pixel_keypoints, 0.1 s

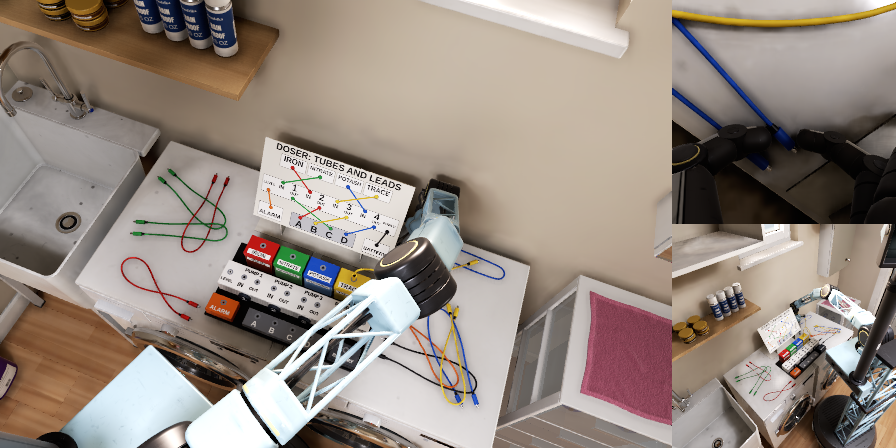R 252 73 1566, -7 51 85, -91 31 -26, 25, tips 0 -25 157, 30 125 157, 0 23 160, -30 124 157. Base. Camera 1401, 5 -48 -88

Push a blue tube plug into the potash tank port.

R590504500586532499575537501t500505500m500495500r500500500 B500500500
